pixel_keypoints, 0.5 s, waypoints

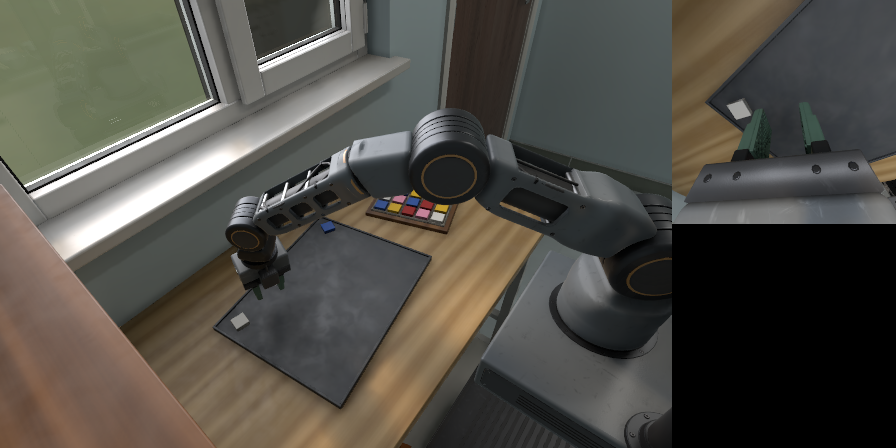R -141 125 793, 2 67 75, 87 -38 32, 37. Base. Camera 689, -9 -74 -67

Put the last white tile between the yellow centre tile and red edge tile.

R385581478386641479411618486 B500500500
